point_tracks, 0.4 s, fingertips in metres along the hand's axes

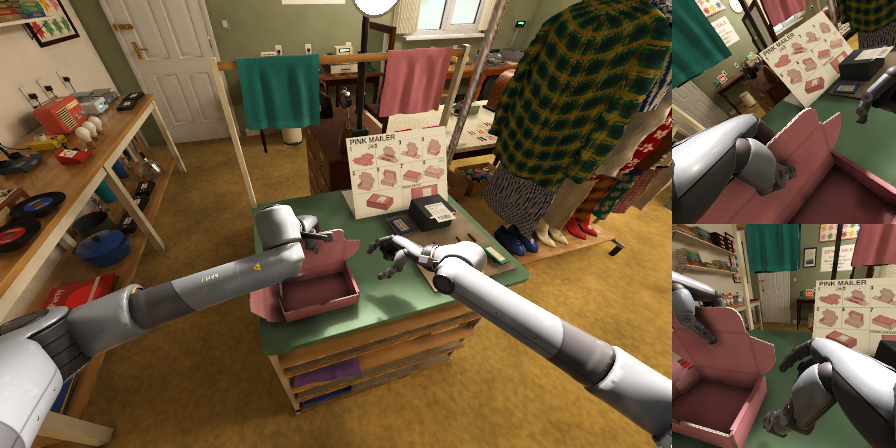R 115 106 684, -65 57 50, -20 -76 62, 40, tips 17 8 123, 27 85 125, 6 44 75, -13 40 67. L -57 61 665, 15 68 71, -5 73 -69, 0, tips 19 -38 122, 24 -53 123, 6 -48 123, -12 -44 119. Base. Head -6 43. Camera 1454, 0 -73 -68
0: (412.3, 237.9, 0.624)
1: (380.4, 271.4, 0.665)
2: (373.8, 252.4, 0.702)
3 thumb: (0.017, 0.008, 0.123)
4 index: (0.027, 0.085, 0.125)
5 middle: (0.006, 0.044, 0.075)
6 ring: (-0.013, 0.040, 0.067)
10: (302.7, 214.0, 0.579)
11: (313.3, 249.0, 0.658)
12: (314.1, 243.1, 0.671)
13 thumb: (0.019, -0.038, 0.122)
14 index: (0.024, -0.053, 0.123)
15 middle: (0.006, -0.048, 0.123)
16 ring: (-0.012, -0.044, 0.119)
base: (0.000, 0.000, 0.000)
head: (-0.099, 0.750)

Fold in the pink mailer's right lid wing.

0: (411.6, 245.9, 0.602)
1: (376.9, 277.1, 0.650)
2: (372.9, 257.0, 0.688)
10: (299.4, 215.7, 0.588)
11: (309.7, 250.9, 0.665)
12: (311.4, 245.1, 0.678)
13 thumb: (0.023, -0.068, 0.106)
14 index: (0.023, -0.035, 0.115)
15 middle: (0.006, -0.041, 0.119)
head: (-0.097, 0.750)
